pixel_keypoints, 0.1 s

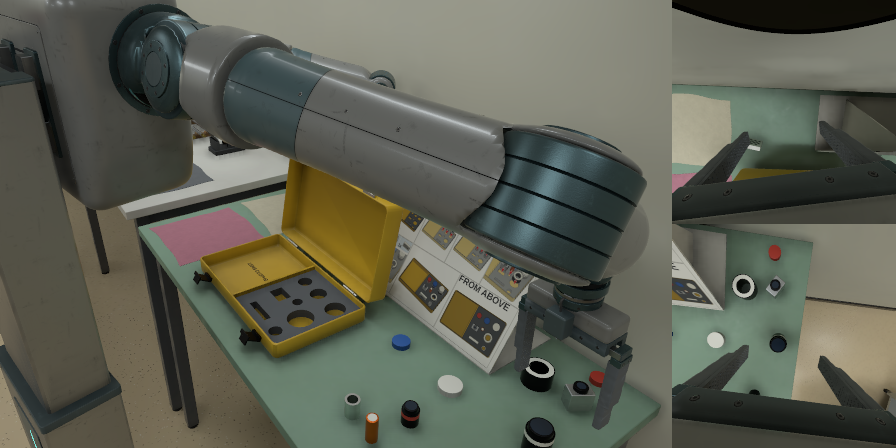R 336 248 799, 4 89 46, 53 37 -76, 128. L 106 -102 1400, -1 88 47, 70 34 -62, 128. Base. Camera 743, 1 -88 -47

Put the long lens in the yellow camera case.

R728672522676720518757811524 L541377500
